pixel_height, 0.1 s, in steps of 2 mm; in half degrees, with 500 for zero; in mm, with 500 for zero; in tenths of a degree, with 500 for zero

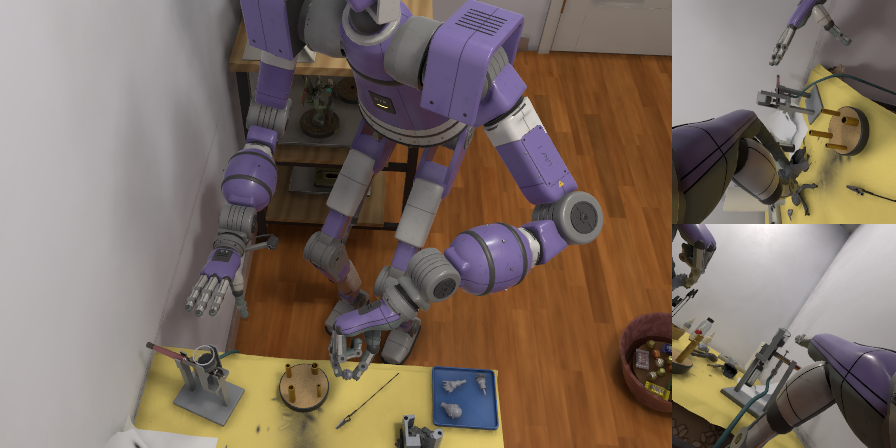R -228 1103 699, -12 60 -79, -9 -80 -59, 96, tips 46 -29 112, 26 141 100, 5 153 102, -17 145 97. L 16 1032 549, -19 75 -63, 98 17 -10, 7, tips 16 -32 124, 16 -61 125, 6 -45 63, -10 -43 56. Base. Camera 1827, 0 76 65, 100 0 0

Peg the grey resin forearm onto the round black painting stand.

R218318362500500500500t500498499i500502497m500500500r500500500 L321368397474509491493t501491497i501509497m500500500r500500500 B500500500
